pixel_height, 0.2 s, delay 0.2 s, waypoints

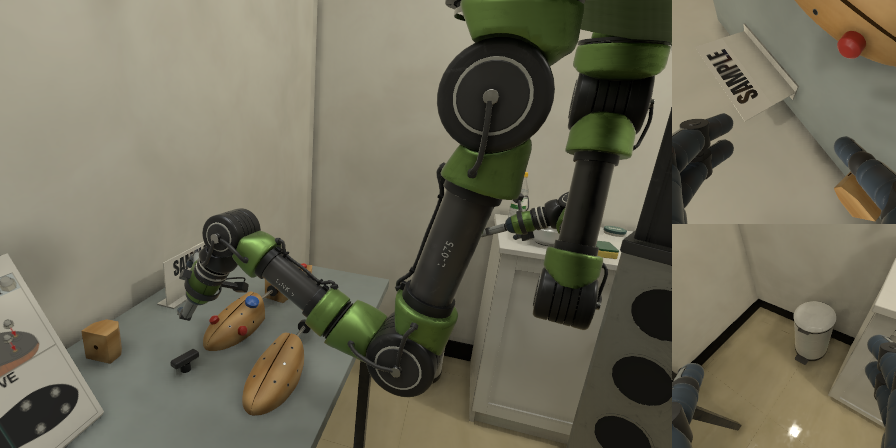R 488 392 1154, -26 57 78, 95 0 32, 126, tips 0 -75 146, 12 74 147, -12 74 147. L -284 415 786, -49 51 70, -13 76 -64, 81, tips 0 50 146, 12 -48 147, -12 -48 147. Base. Camera 543, 2 32 95, 100 -5 0

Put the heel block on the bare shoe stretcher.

R495233151500500500500t500500500i500500500m500500500 L170288122444542520499i500500500m500500500 B500500500
